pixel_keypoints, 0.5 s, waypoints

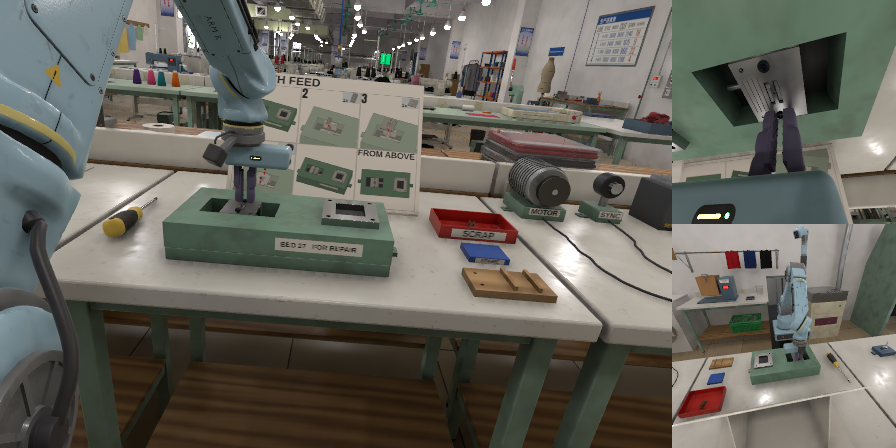R -159 -51 707, -9 93 37, -100 -9 -1, 7. Base. Camera 298, 8 -93 -36

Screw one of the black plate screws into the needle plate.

R409347509410456494408450519 B500500500
